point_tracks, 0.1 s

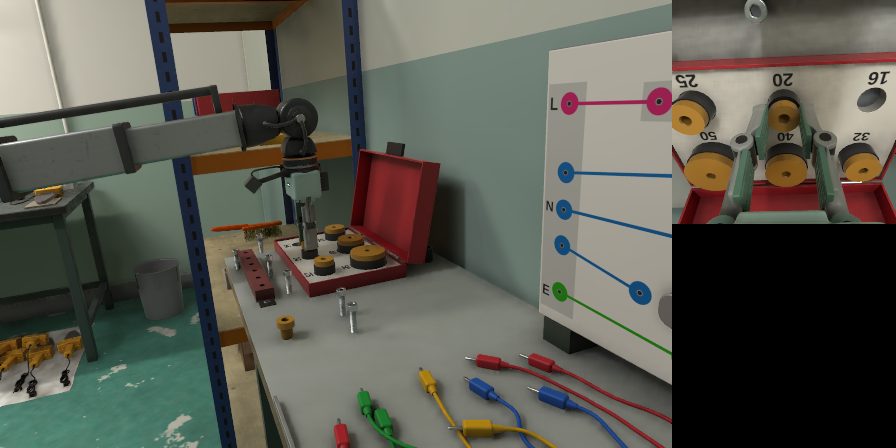R -54 28 883, 8 96 27, -33 -23 92, 27. Camera 310, -8 -96 -26
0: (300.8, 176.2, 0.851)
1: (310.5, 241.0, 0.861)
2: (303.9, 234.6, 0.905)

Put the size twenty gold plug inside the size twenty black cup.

0: (301.0, 179.2, 0.852)
1: (308.8, 241.9, 0.875)
2: (305.9, 239.1, 0.894)
